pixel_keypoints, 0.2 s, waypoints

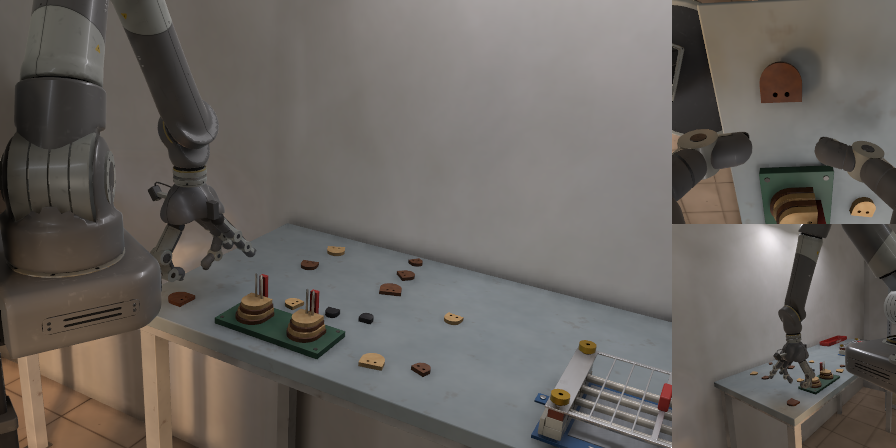R -268 90 1362, -4 94 34, 59 -25 77, 47, tips 0 -36 158, 30 125 157, 0 34 160, -30 125 157. Base. Camera 638, 5 -94 -35

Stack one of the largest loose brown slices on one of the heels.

R345495513336591513358575512t500501500i500500500m500500500r500500500 B500500501
